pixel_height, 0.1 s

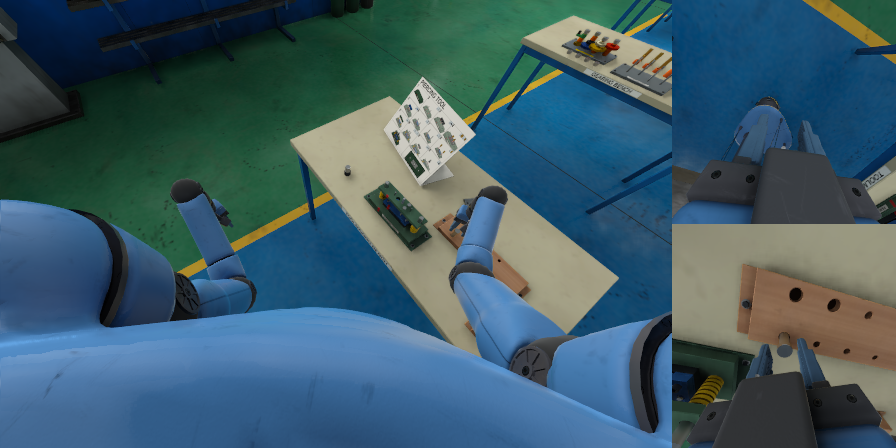R 490 803 402, 0 100 -1, 86 -1 -52, 37. L -413 731 371, 0 100 0, 65 0 76, 44. Base. Camera 875, 0 88 47, 100 0 0

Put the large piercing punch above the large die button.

R457229071500500500480 L222228144500500500500 B500500500
